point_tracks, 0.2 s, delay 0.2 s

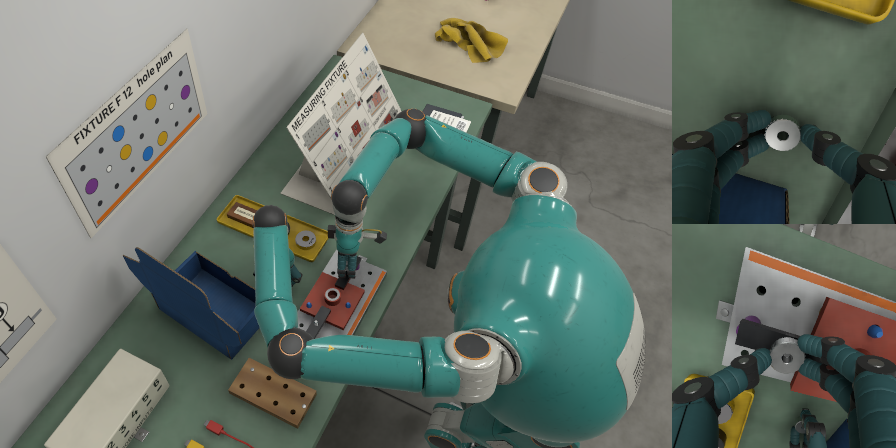R 29 94 1431, 1 63 78, -10 77 -63, 21, tips 0 -18 145, 12 19 146, -12 19 146. L -138 140 1477, 1 62 79, 96 21 -17, 24, tips 0 22 145, 12 -19 147, -12 -19 147. Base. Camera 1272, -1 -61 -79
0: (347.8, 231.3, 1.338)
1: (348.1, 256.0, 1.443)
2: (346.5, 270.1, 1.418)
3: (0.000, -0.018, 0.145)
4: (0.012, 0.019, 0.146)
5: (-0.012, 0.019, 0.146)
10: (273.7, 252.2, 1.383)
11: (286.5, 283.0, 1.473)
12: (269.4, 278.9, 1.481)
13: (0.000, 0.022, 0.145)
14: (0.012, -0.019, 0.147)
15: (-0.012, -0.019, 0.147)
base: (0.000, 0.000, 0.000)

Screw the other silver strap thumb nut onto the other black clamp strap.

0: (347.7, 231.4, 1.338)
1: (347.8, 258.7, 1.439)
2: (346.7, 267.7, 1.423)
3: (0.000, -0.007, 0.141)
4: (0.012, 0.010, 0.143)
5: (-0.012, 0.010, 0.143)
10: (273.5, 252.1, 1.382)
11: (282.9, 282.1, 1.474)
12: (272.5, 279.6, 1.479)
13: (0.000, 0.012, 0.142)
14: (0.012, -0.012, 0.145)
15: (-0.012, -0.012, 0.145)
